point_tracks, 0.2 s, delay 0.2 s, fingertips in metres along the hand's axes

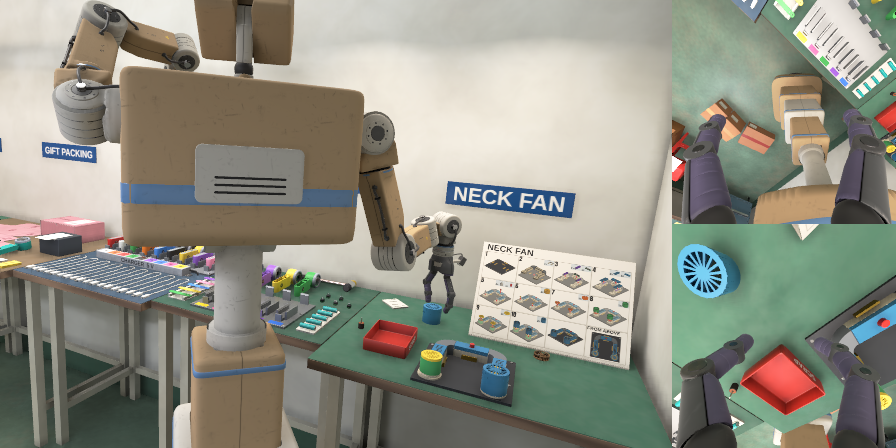R 296 232 1337, -7 98 18, 41 20 -89, 67, tips 0 -42 146, 0 42 147. L -431 -160 1246, -7 98 18, 94 0 34, 126, tips 0 75 146, 0 -74 147. Base. Camera 558, 7 -98 -18
0: (440.6, 262.5, 1.315)
1: (427.3, 297.0, 1.376)
2: (445.4, 307.4, 1.298)
3 thumb: (0.000, -0.042, 0.146)
4 index: (0.000, 0.042, 0.147)
10: (177.4, 119.4, 1.225)
11: (204.9, 165.5, 1.271)
12: (148.3, 163.0, 1.222)
13 thumb: (0.000, 0.075, 0.146)
14 index: (0.000, -0.074, 0.147)
base: (0.000, 0.000, 0.000)

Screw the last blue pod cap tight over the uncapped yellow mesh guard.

0: (440.6, 262.5, 1.314)
1: (427.3, 296.9, 1.376)
2: (445.4, 307.4, 1.298)
10: (177.3, 119.5, 1.224)
11: (204.8, 165.6, 1.271)
12: (148.2, 163.1, 1.222)
base: (0.035, -0.002, 0.026)
